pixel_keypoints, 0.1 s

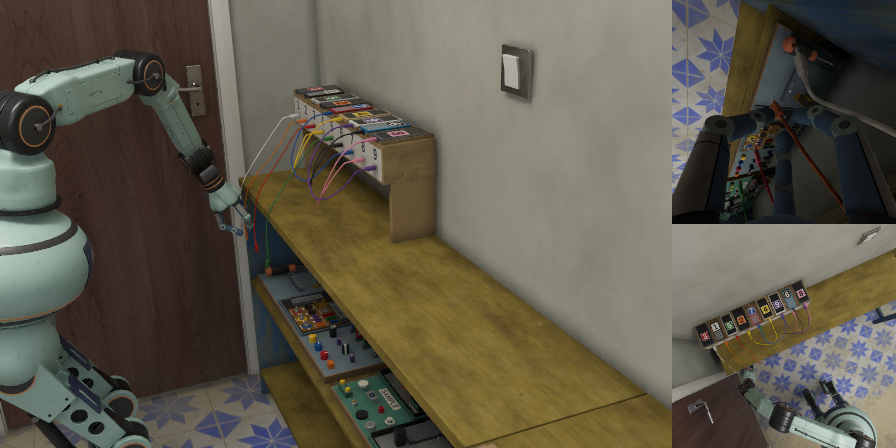R -260 10 2187, 49 76 43, 84 -54 -1, 24, tips 0 -20 147, 18 10 147, -17 10 147. Base. Camera 1460, -5 -93 -37

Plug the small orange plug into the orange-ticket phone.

R386455500404509500415498500t500505500i496497500m504498500 B500500500
